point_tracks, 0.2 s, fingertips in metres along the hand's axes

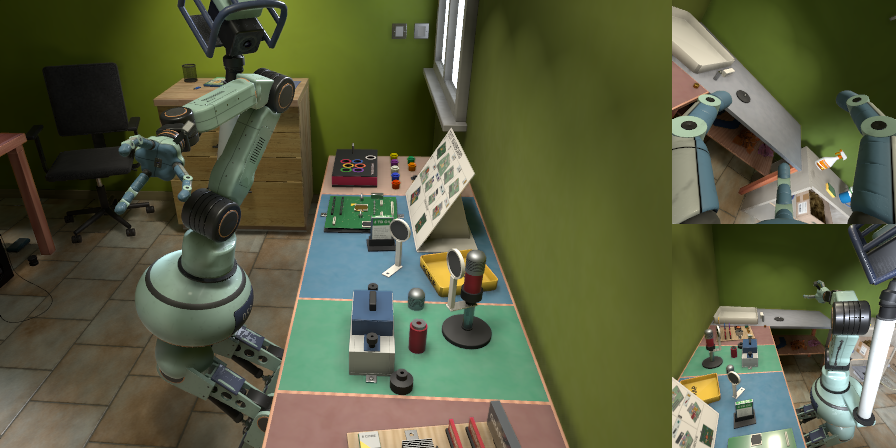R -352 -71 950, -2 57 -82, -96 -25 -15, 128, tips 0 -72 147, 62 36 147, -62 36 147. Base. Camera 820, -2 -88 -48
0: (161.7, 154.1, 1.049)
1: (183.0, 194.5, 0.961)
2: (101.0, 173.8, 0.940)
3 thumb: (0.000, -0.072, 0.147)
4 index: (0.062, 0.036, 0.147)
5 middle: (-0.062, 0.036, 0.147)
base: (0.000, 0.000, 0.000)

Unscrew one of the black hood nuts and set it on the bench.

0: (167.6, 159.0, 1.026)
1: (195.9, 202.0, 0.953)
2: (119.1, 189.1, 0.918)
3 thumb: (0.000, -0.065, 0.146)
4 index: (0.053, 0.031, 0.146)
5 middle: (-0.053, 0.031, 0.146)
